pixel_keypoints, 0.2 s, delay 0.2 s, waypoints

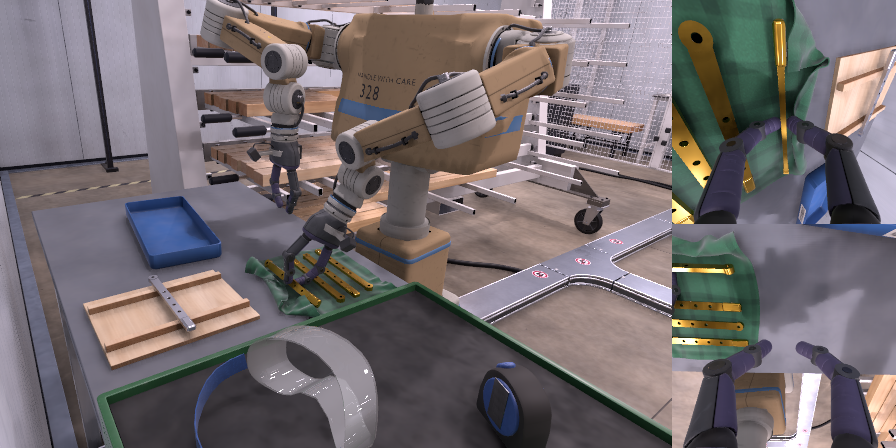R -117 -45 1047, -4 93 37, -57 -33 75, 27, tips 0 -22 146, 0 22 146. L -81 106 894, -55 83 13, -67 -33 -66, 5, tips 0 11 146, 0 -11 146. Base. Camera 459, 5 -93 -37

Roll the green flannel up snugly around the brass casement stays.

R448392500454475498442464502t500500501i500500500 L499510516455577503461583499t500486493i500522489 B500500499
